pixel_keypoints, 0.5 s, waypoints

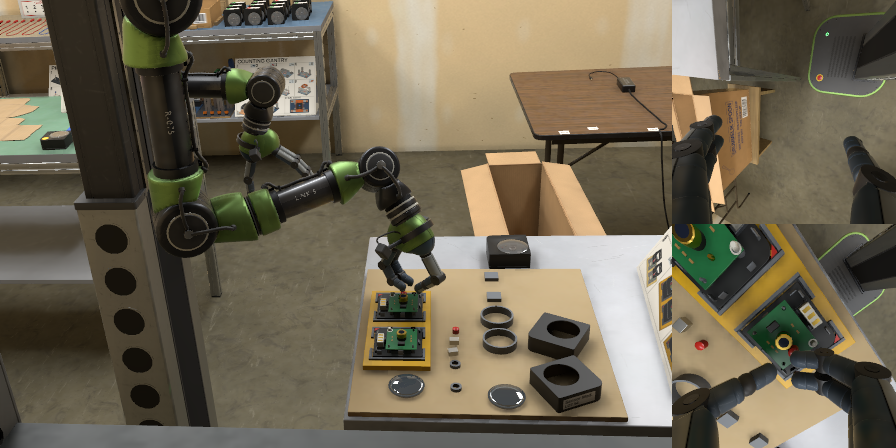R 140 121 1477, 6 89 46, -76 -25 60, 12, tips 0 -15 130, 12 14 131, -12 14 131. L -124 -80 1803, 39 84 38, -91 31 27, 126, tips 0 75 145, 12 -74 147, -12 -74 147. Base. Camera 1762, -6 -89 -45

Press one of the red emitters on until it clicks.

R574520504584610502568600505t500500500i500501500m500500500 L421375499416460500473430500 B500500500
